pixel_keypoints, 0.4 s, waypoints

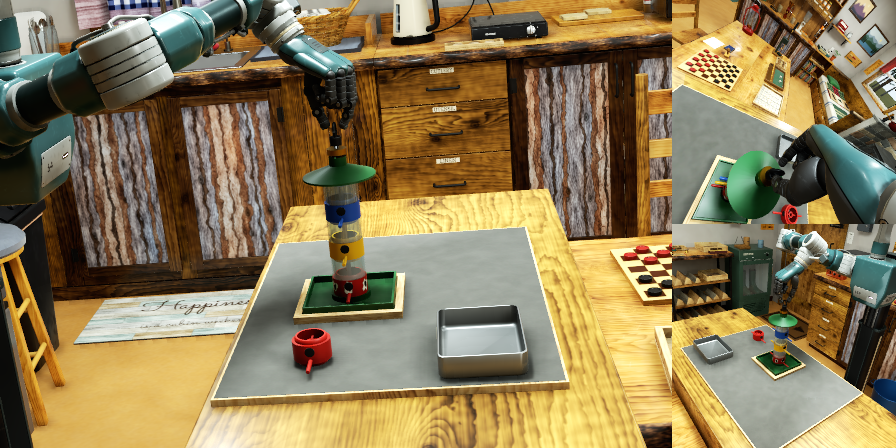R -3 -160 1631, 10 95 30, 93 1 -36, 6, tips 15 31 124, 15 61 126, 6 44 74, -10 40 66, -22 39 59. Base. Camera 644, -10 -95 -30

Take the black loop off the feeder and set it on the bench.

R491243503492358502504357503t500506500i501493500m500500501r500500500l501500500 B500500500
